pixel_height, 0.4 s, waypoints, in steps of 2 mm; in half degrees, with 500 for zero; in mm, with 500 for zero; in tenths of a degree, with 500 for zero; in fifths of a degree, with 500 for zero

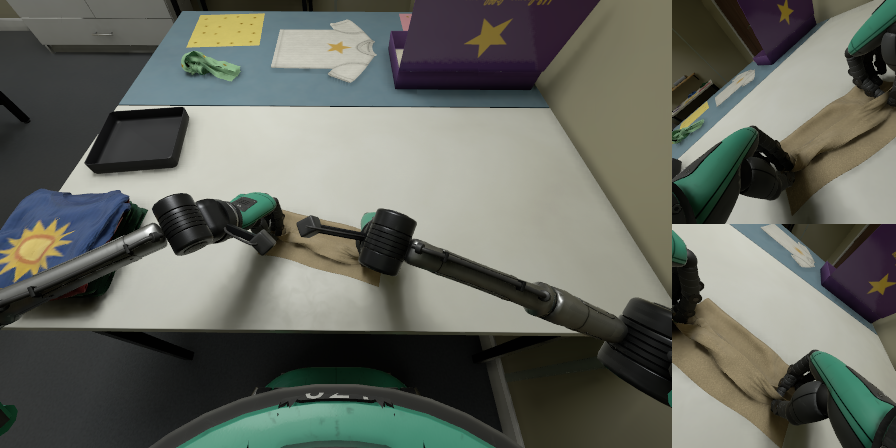R 58 498 249, -5 99 -10, 20 10 97, 13, tips 16 33 126, 20 45 119, 4 76 126, -13 76 122, -27 78 109. L -126 497 296, 11 99 2, -36 6 -93, 2, tips 16 -40 124, 21 -52 124, 4 -62 125, -13 -63 122, -27 -65 109. Base. Head 0 51. Camera 1298, 0 84 54, 100 0 0

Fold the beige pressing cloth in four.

R366250408500500500487t501506499i500497498m499501500r500499500l500500500 L271228409500500500498t500495499i499505498m500500501r500500500l500500500 B500500500 E500500
